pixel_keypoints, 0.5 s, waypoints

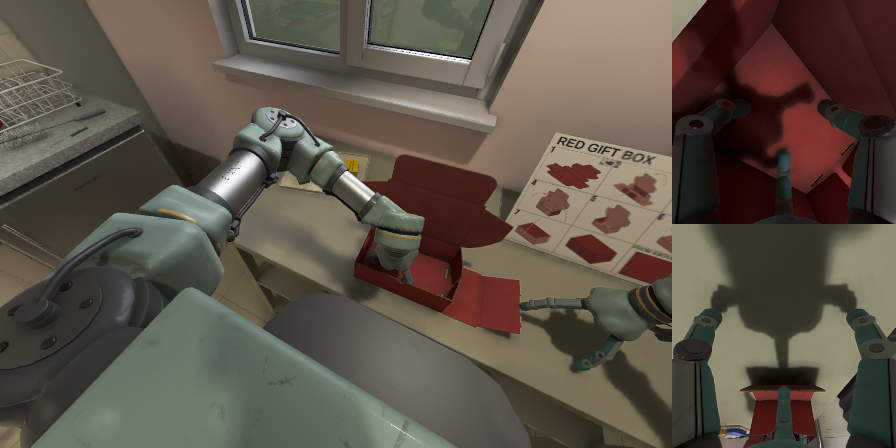R 500 221 536, -20 53 83, -81 38 -45, 142, tips 0 -82 147, 71 41 146, -66 38 148. L 160 102 645, 20 39 90, 60 -78 21, 85, tips 0 50 146, 44 -26 146, -43 -25 146. Base. Head 27 52. Camera 595, 0 -62 -78

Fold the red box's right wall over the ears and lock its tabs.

R756613531715607522684666527t500500500i500500500m482510491 L557541522567534519545585518t500500500i496494502m490490501 B500500500
